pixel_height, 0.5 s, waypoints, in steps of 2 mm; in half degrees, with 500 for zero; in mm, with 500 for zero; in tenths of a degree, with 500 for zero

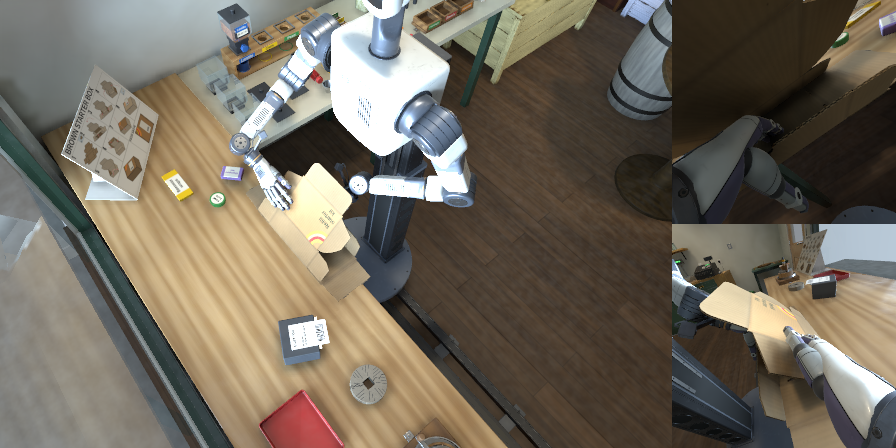R -140 1361 974, 75 65 13, 16 2 -99, 27, tips 55 104 74, 26 140 101, 5 153 102, -18 145 98, -40 123 85. L -24 1436 864, -18 98 2, 82 14 55, 96, tips 15 11 123, 21 -105 124, 4 -110 124, -12 -105 122, -28 -104 103. Base. Camera 2244, 1 86 51, 100 -2 0

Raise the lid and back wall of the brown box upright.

R289182441501500500499t499500501i501500499m500500500r500499501l500501500 L322221398504501494493t500499501i501499500m499517503r500500500l500499500 B500500500
